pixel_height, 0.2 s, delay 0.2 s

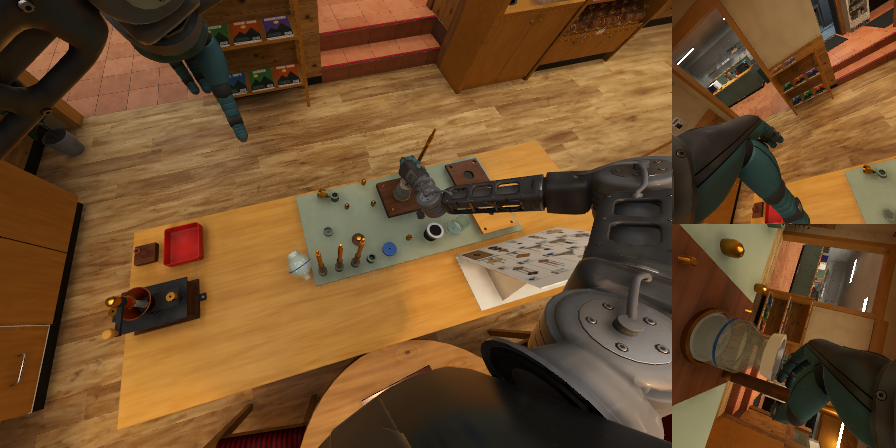R 289 662 508, 53 41 75, -82 0 58, 31, tips 15 24 124, 24 70 125, 6 70 125, -10 40 66. L -158 229 280, 0 100 0, 52 0 -86, 96, tips 15 12 123, 21 -106 124, 4 -106 125, -13 -107 122. Head -31 67. Camera 792, 0 92 39, 100 0 0

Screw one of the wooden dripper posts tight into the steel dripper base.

R415165129499473500501t500500500i500501500m500500500r500500500 L224104564
